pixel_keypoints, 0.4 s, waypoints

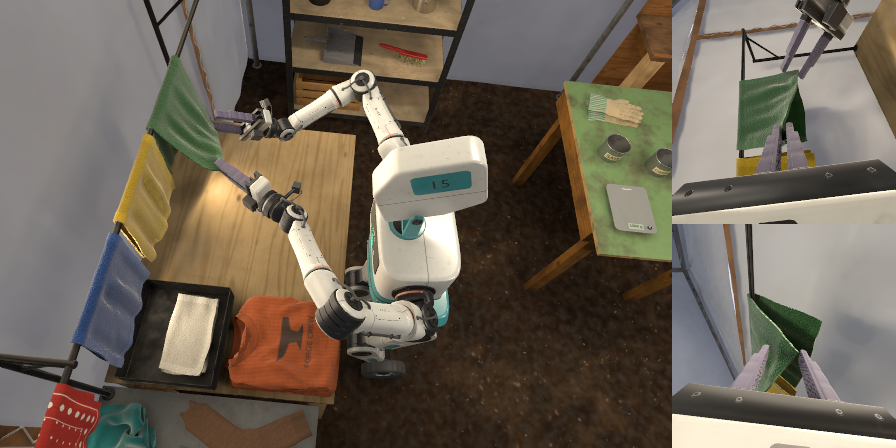R -363 -308 1331, -74 3 -67, -63 32 71, 56. L -308 -156 1202, -78 -57 27, -2 45 89, 10. Base. Camera 2304, 6 -45 -89

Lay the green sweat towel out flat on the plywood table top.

R411350496381334496370352496 L418448500386416497384408503 B500500500
